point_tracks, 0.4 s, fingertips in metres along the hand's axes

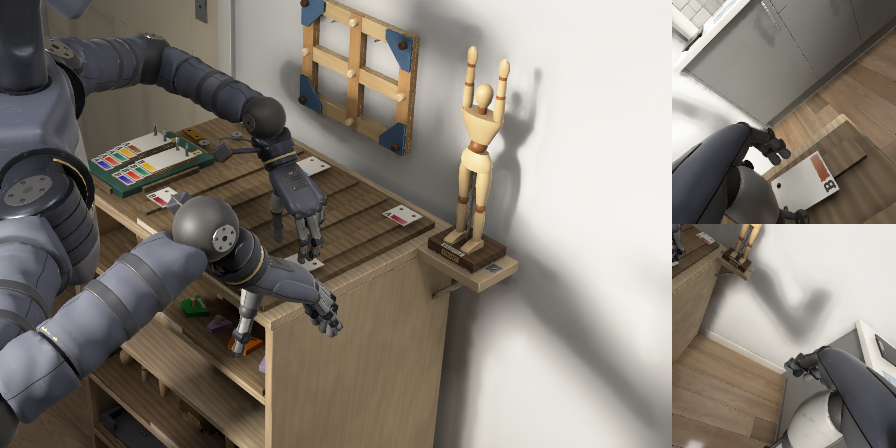R -71 136 1394, -3 85 53, 84 -26 48, 96, tips 15 -12 123, 21 106 124, 4 106 125, -13 107 122, -28 104 102. L -74 36 1916, -4 85 53, -64 -43 64, 59, tips 16 -10 125, 24 -83 126, 6 -84 126, -10 -40 66, -22 -39 59. Base. Camera 1109, 4 -85 -53
0: (279.1, 252.0, 1.331)
1: (237.4, 347.3, 1.366)
2: (317.7, 318.5, 1.422)
3 thumb: (0.015, -0.012, 0.123)
4 index: (0.021, 0.106, 0.124)
5 middle: (0.004, 0.106, 0.125)
6 ring: (-0.013, 0.107, 0.122)
7 little: (-0.028, 0.104, 0.102)
10: (293.2, 183.3, 1.853)
11: (277.5, 234.0, 1.941)
12: (305.8, 254.5, 1.891)
13 thumb: (0.016, -0.010, 0.125)
14 index: (0.024, -0.083, 0.126)
15 middle: (0.006, -0.084, 0.126)
16 ring: (-0.010, -0.040, 0.066)
17 little: (-0.022, -0.039, 0.059)
base: (0.000, 0.000, 0.000)

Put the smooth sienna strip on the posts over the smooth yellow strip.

0: (278.5, 251.5, 1.331)
1: (236.8, 346.9, 1.367)
2: (317.1, 318.0, 1.422)
10: (294.7, 192.5, 1.857)
11: (279.3, 242.9, 1.946)
12: (307.7, 263.4, 1.895)
13 thumb: (0.015, -0.010, 0.125)
16 ring: (-0.010, -0.040, 0.065)
17 little: (-0.021, -0.040, 0.059)
